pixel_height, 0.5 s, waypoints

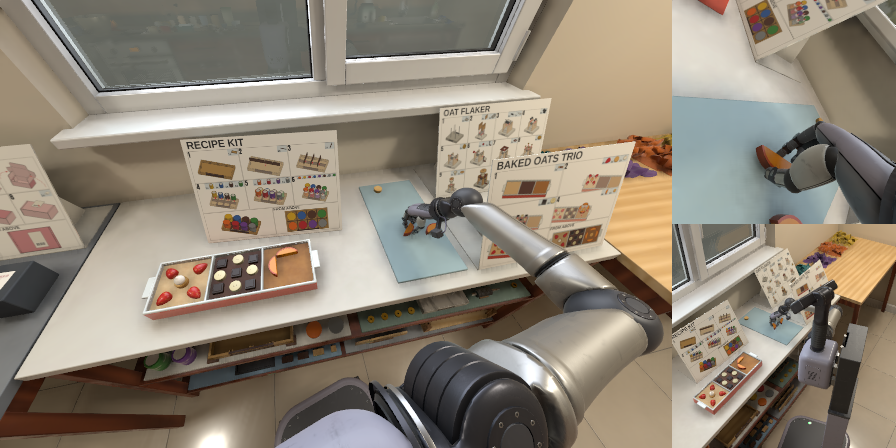R 234 544 451, 0 100 0, -64 0 76, 7, tips 13 26 105, 13 55 105, 5 37 61, -9 34 54. Base. Head -26 49. Camera 569, 0 76 65, 100 0 0

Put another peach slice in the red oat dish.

R398218084500513500493t501509497i501491498m501500496r500500497 B500500500
